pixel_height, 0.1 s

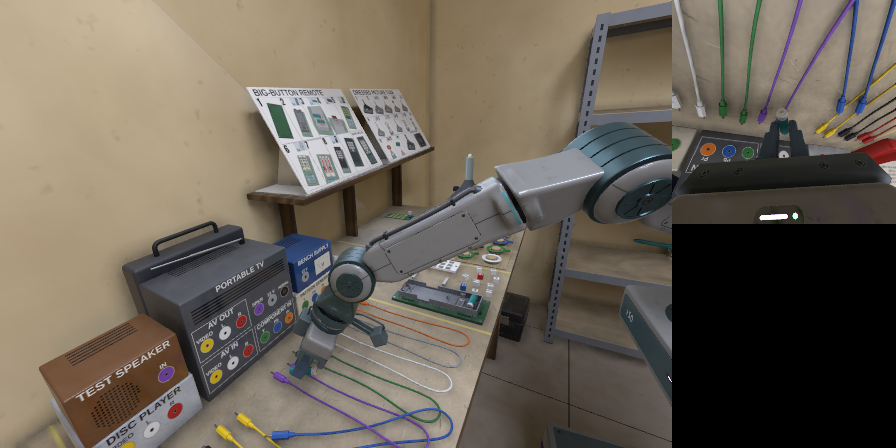R -105 426 441, -50 86 9, -16 1 -99, 13. Base. Camera 479, -3 33 94, 100 9 0

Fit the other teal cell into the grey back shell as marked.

R327352054500484496499 B500500500
